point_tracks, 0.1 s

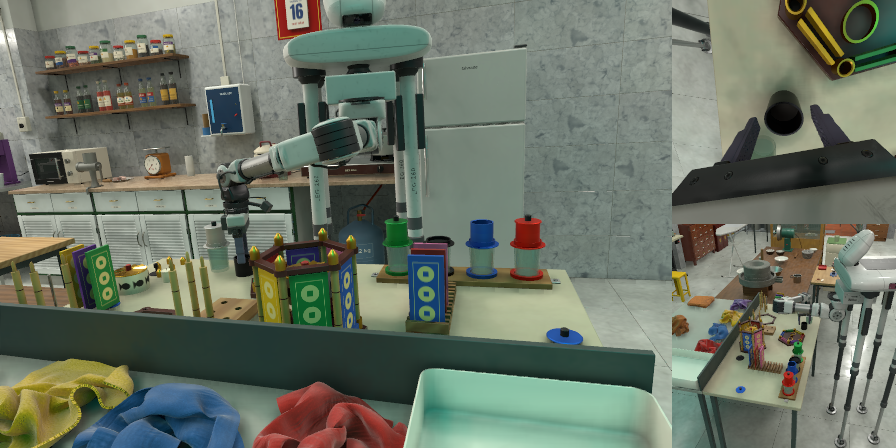R -258 85 1256, 8 97 23, 10 23 -97, 71. Base. Camera 416, -8 -97 -24
0: (236.4, 211.4, 1.228)
1: (243.5, 249.0, 1.300)
2: (240.1, 258.6, 1.212)
base: (0.000, 0.000, 0.000)

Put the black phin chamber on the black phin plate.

0: (237.0, 215.5, 1.231)
1: (243.5, 254.0, 1.291)
2: (241.1, 261.2, 1.227)
